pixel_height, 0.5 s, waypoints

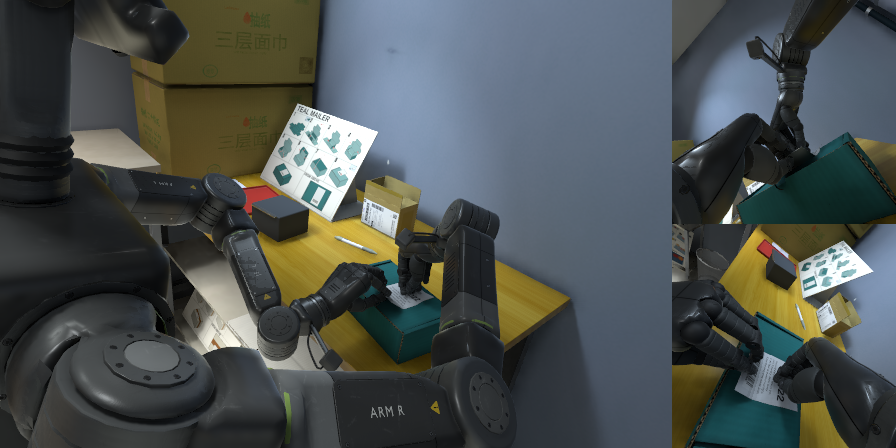R 189 465 696, 0 100 1, -34 -1 94, 0, tips 13 47 122, 22 48 125, 3 49 124, -12 50 121, -27 53 109. L 135 454 664, 72 42 56, -33 91 -25, 0, tips 15 -38 124, 21 -49 125, 4 -50 126, -13 -50 122, -27 -49 110. Base. Camera 549, 4 43 90, 100 -10 0

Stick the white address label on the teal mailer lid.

R407292077499500499500t506524486i498485492m501493496r500500500l500499500 L382290097500500500502t500503500i501497500m501497500r500496501l500497500 B500500500
